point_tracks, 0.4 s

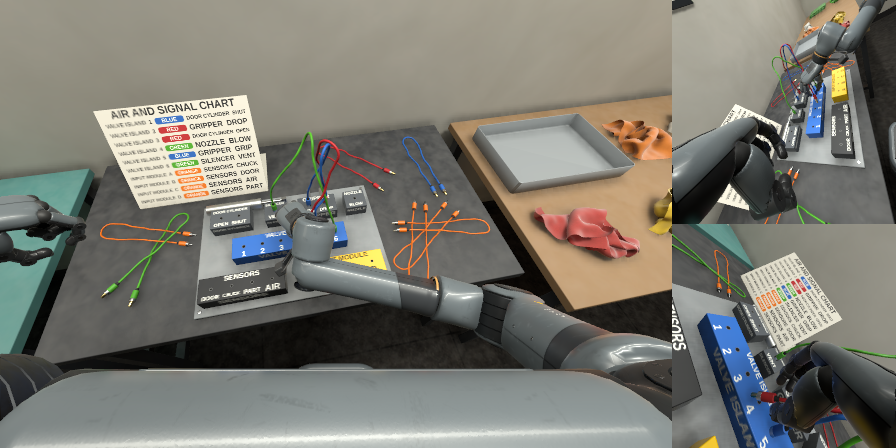R -103 16 695, 8 30 95, -62 -73 28, 25, tips 17 26 123, 25 67 124, 6 67 125, -14 68 121. L -474 41 458, -1 54 84, -65 64 -42, 10, tips 17 -28 108, 26 -65 110, 6 -44 74, -13 -40 67. Base. Head 0 57. Camera 715, 0 -54 -84
0: (283.6, 213.9, 0.581)
1: (300.7, 235.3, 0.689)
2: (290.8, 222.8, 0.701)
3: (0.017, 0.026, 0.123)
4: (0.025, 0.067, 0.124)
5: (0.006, 0.067, 0.125)
6: (-0.014, 0.068, 0.121)
10: (-15.1, 205.0, 0.357)
11: (52.0, 252.3, 0.451)
12: (70.6, 240.7, 0.464)
13: (0.017, -0.028, 0.108)
14: (0.026, -0.065, 0.110)
15: (0.006, -0.044, 0.074)
16: (-0.013, -0.040, 0.067)
base: (0.000, 0.000, 0.000)
head: (-0.001, 0.999)

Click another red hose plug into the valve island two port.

0: (284.6, 216.1, 0.594)
1: (301.2, 236.7, 0.702)
2: (291.4, 224.3, 0.715)
3: (0.016, 0.025, 0.123)
5: (0.006, 0.068, 0.125)
6: (-0.015, 0.068, 0.121)
10: (-15.0, 205.0, 0.357)
11: (52.0, 252.3, 0.452)
12: (70.7, 240.6, 0.464)
14: (0.025, -0.065, 0.109)
16: (-0.013, -0.041, 0.067)
